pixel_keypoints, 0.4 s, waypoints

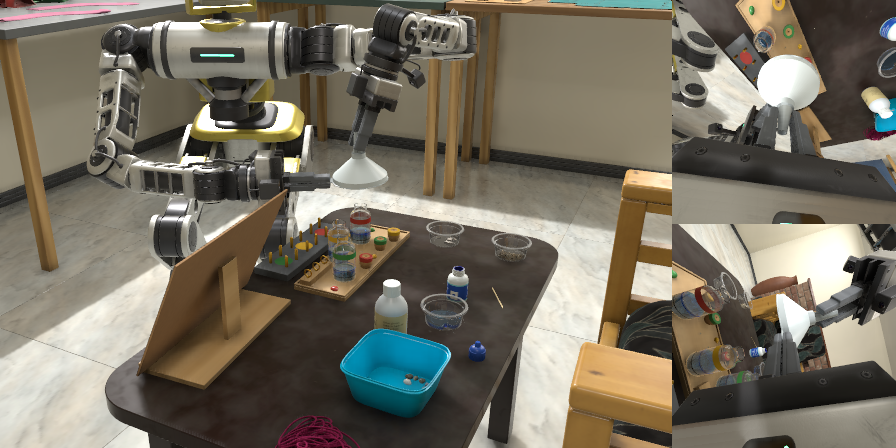R -22 -78 1263, 100 -2 -5, -4 -91 -41, 0. L 39 -146 1232, -29 91 29, 32 37 -87, 18. Base. Camera 586, -1 -92 -39

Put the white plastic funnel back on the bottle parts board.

R422437500487441499487429501 L542278500524379502518373498 B500500500
